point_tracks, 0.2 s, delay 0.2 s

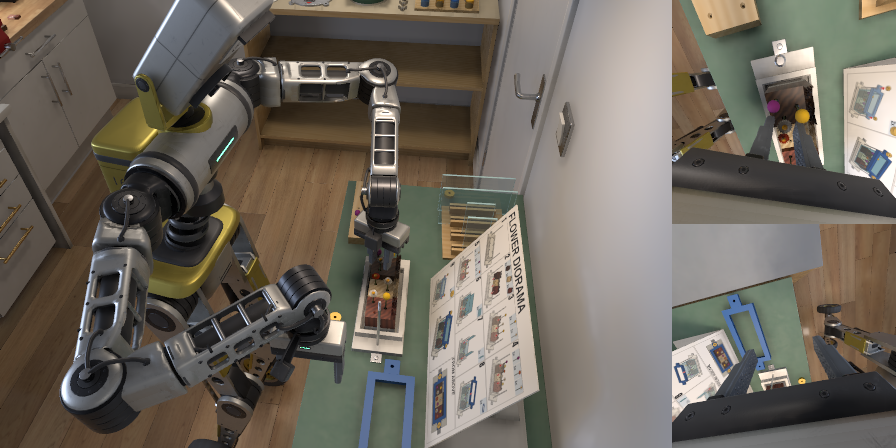R -40 243 935, 2 71 70, -99 -10 13, 78. L 99 82 1275, 2 71 71, 83 38 -40, 27. Base. Camera 1065, -2 -71 -71
0: (306.7, 328.0, 0.851)
1: (340.0, 374.1, 0.929)
2: (282.0, 366.4, 0.941)
10: (380.9, 221.8, 1.190)
11: (388.1, 263.7, 1.266)
12: (370.1, 255.3, 1.285)
base: (0.000, 0.000, 0.000)

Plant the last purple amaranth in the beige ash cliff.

0: (306.7, 328.0, 0.851)
1: (340.1, 374.1, 0.929)
2: (282.0, 366.4, 0.941)
10: (381.0, 216.3, 1.179)
11: (388.3, 259.0, 1.254)
12: (370.1, 250.5, 1.273)
